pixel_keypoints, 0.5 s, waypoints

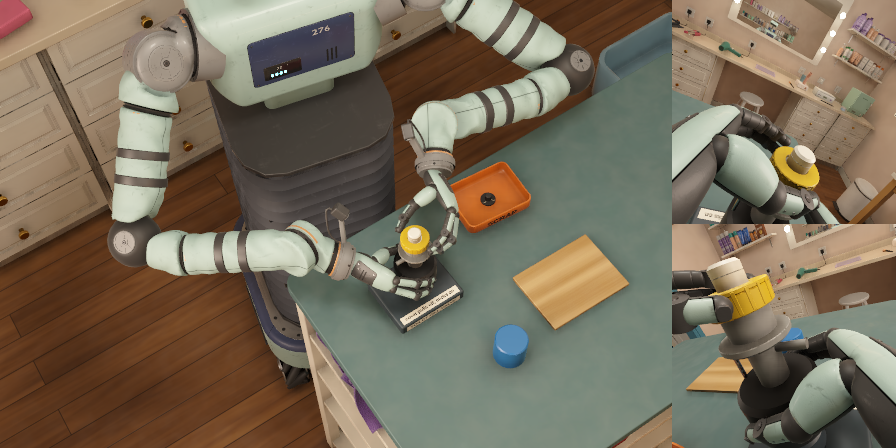R 136 68 1680, 82 -19 55, 49 72 -49, 63, tips 13 2 104, 17 77 105, 4 78 105. L 129 21 1604, -60 79 -11, -76 -52 39, 50, tips 13 -8 105, 17 -72 106, 4 -70 105. Camera 1565, -7 -52 -85

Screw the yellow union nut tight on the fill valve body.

R523584500570538498591582502t506552484i500465494m501480497 L623432502563503500595534501t500499500i500508500m500502500
